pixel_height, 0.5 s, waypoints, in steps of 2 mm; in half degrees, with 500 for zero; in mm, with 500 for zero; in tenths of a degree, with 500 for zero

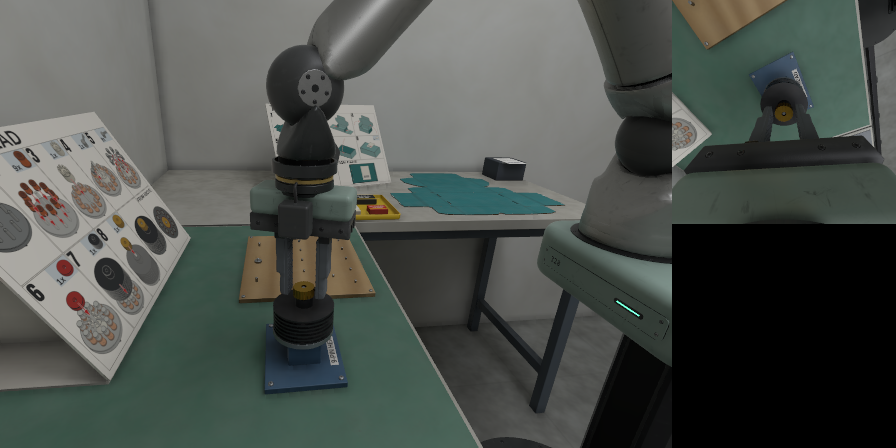R -29 228 395, 0 100 0, 98 -1 -19, 32. Base. Camera 1133, 1 35 94, 100 -4 0

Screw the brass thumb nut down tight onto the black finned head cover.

R303283453500377501500 B500500500
